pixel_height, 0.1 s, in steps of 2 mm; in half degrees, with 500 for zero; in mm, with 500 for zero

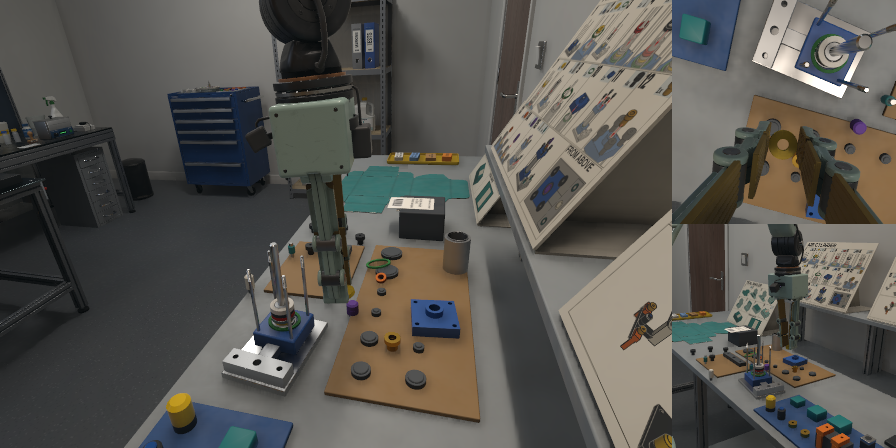R -15 289 448, 5 100 -4, 12 3 99, 31. Camera 1248, -2 42 91, 100 5 0

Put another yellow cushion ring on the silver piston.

R308247499504509511491
